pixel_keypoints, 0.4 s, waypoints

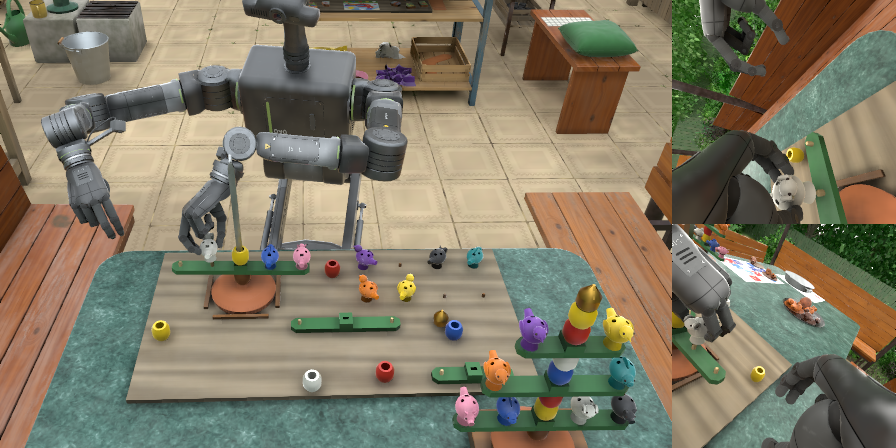R -466 2 1284, 21 82 54, 38 44 -82, 45, tips 15 17 124, 24 76 125, 6 77 125, -10 40 66, -22 39 60. L -268 44 1288, 15 95 28, 91 -25 33, 30, tips 15 -26 124, 24 -70 125, 6 -71 125, -10 -42 56, -22 -42 51. Base. Camera 999, 2 -78 -63

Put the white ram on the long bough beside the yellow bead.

R255427500278490500280511500t500500500i500500500m500500500r500500500l500500500 L361449500382527498366533502t501481495i498510498m499510497r500501500l500500500
